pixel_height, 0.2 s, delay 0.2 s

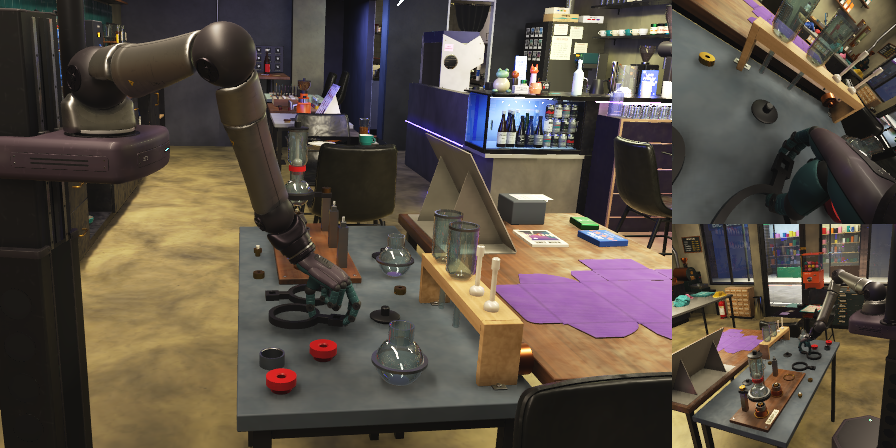R 5 516 1217, 0 100 0, 98 0 -18, 53, tips 15 12 125, 23 80 125, 6 80 125, -10 41 57, -22 41 52. Base. Camera 544, 1 26 97, 100 -3 0

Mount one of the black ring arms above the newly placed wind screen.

R320273088500495500485t503537491i498481497m500481495r499500500l500500499 B500500500
